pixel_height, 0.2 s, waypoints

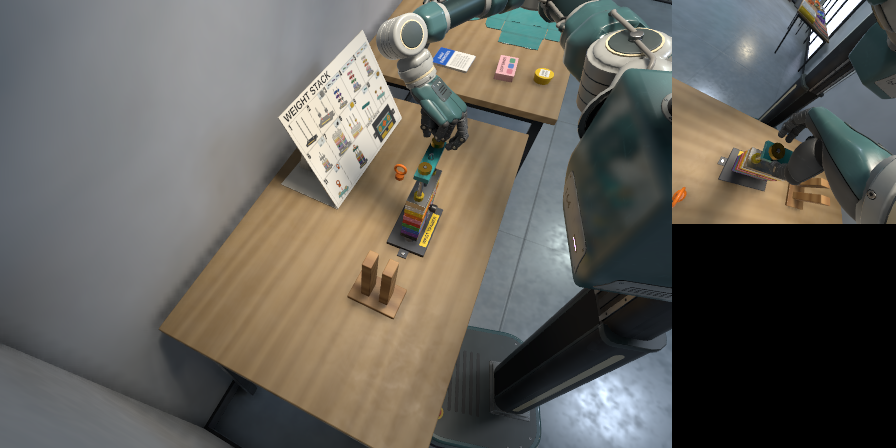R 196 582 617, 0 100 0, 82 0 -57, 39, tips 15 20 124, 23 74 125, 5 74 125, -9 40 61, -21 38 56. Base. Camera 868, -3 82 57, 100 4 0

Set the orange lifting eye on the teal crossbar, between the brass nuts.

R438121315500503500502t499499500i501501500m501501500r500500502l500500501 B500500500
